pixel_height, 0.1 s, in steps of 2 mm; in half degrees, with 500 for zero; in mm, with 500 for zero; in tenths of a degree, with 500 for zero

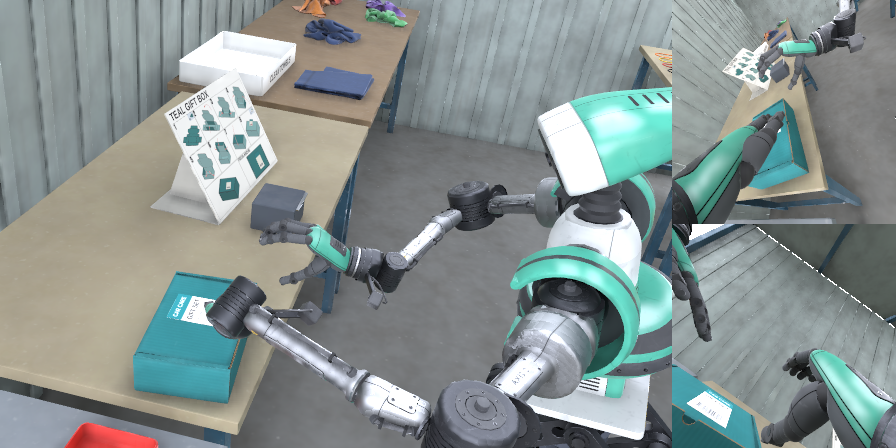R -26 711 1075, -90 44 4, -44 -90 -1, 84, tips 15 -3 124, 21 96 125, 4 96 125, -12 97 122, -27 96 107. L -62 732 824, -1 100 7, 12 7 -99, 30, tips 56 -104 74, 26 -144 96, 4 -153 102, -18 -142 101, -40 -123 85. Base. Camera 1683, 6 50 86, 99 -12 0

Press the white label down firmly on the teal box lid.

R275259486500500500499t500501500i500499500m500499500r500500500l500499500 L248363480500500499499t500500500i500500500m500500500r500497496l500500500
